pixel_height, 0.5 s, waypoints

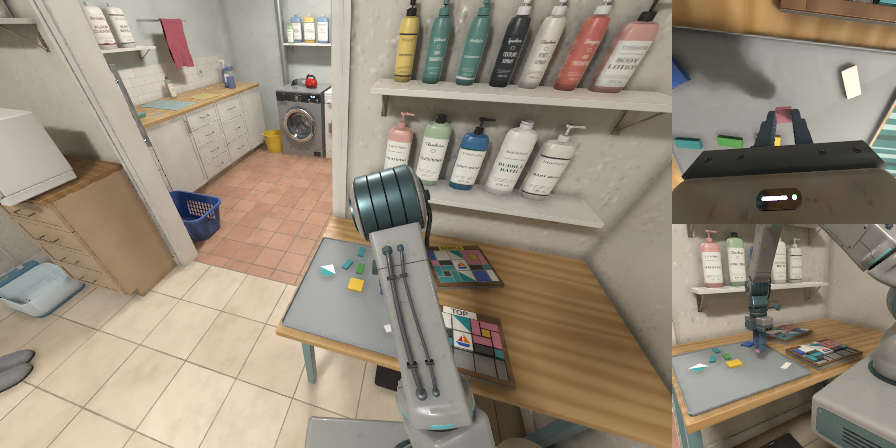R 157 688 526, -1 100 1, -10 0 -100, 22. Base. Camera 748, 0 62 78, 100 0 0

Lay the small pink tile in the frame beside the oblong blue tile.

R415307065501514500495 B500500500
